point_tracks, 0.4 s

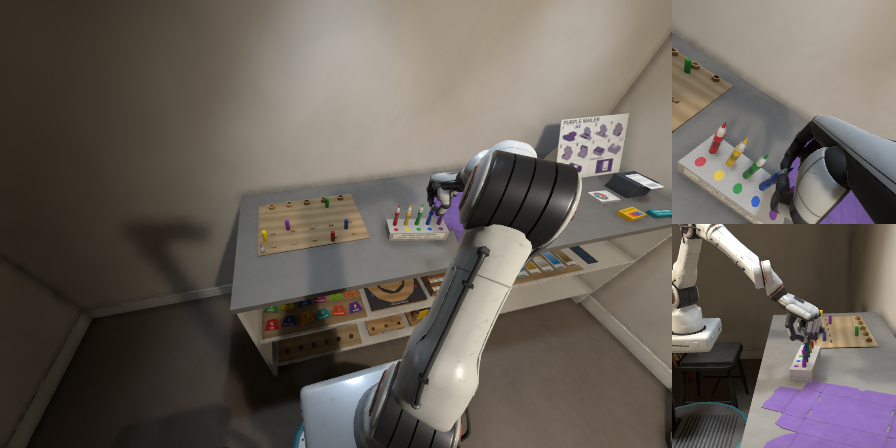R 368 -58 920, 0 70 71, -7 -71 70, 1, tips 24 49 154, 26 78 157, 9 64 89, -14 60 80, -31 60 72. Base. Camera 1520, 0 -72 -69
0: (442.0, 181.7, 0.834)
1: (433.1, 209.5, 0.913)
2: (431.2, 205.8, 0.927)
3: (0.024, 0.049, 0.154)
4: (0.026, 0.078, 0.157)
5: (0.009, 0.064, 0.089)
6: (-0.014, 0.060, 0.080)
7: (-0.031, 0.060, 0.072)
base: (0.000, 0.000, 0.000)

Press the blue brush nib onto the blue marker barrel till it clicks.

0: (441.6, 183.2, 0.839)
1: (432.7, 210.6, 0.917)
2: (430.9, 207.1, 0.931)
3: (0.025, 0.055, 0.152)
4: (0.027, 0.073, 0.154)
6: (-0.015, 0.060, 0.079)
7: (-0.030, 0.059, 0.073)
